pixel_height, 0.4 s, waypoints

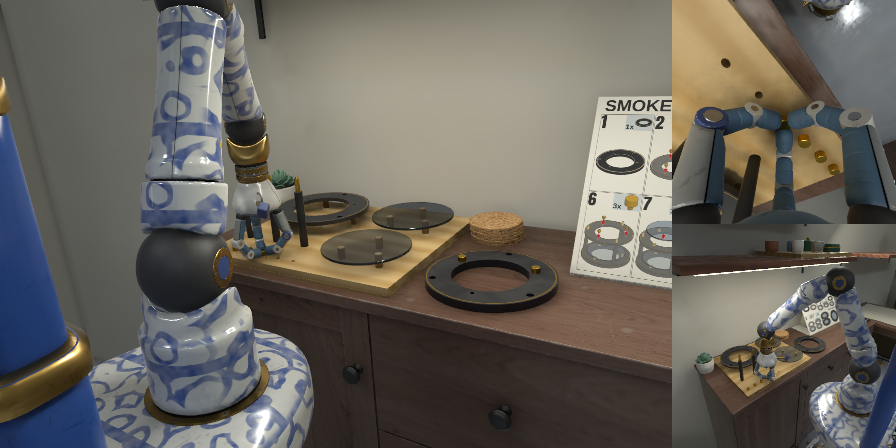R -177 411 1050, -1 100 0, -97 -1 24, 8, tips 0 -11 132, 11 6 132, -11 6 132. Base. Camera 431, -3 33 94, 100 9 0

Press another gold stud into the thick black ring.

R268236058500502500515t500525475i469482459m531482460 B501499501
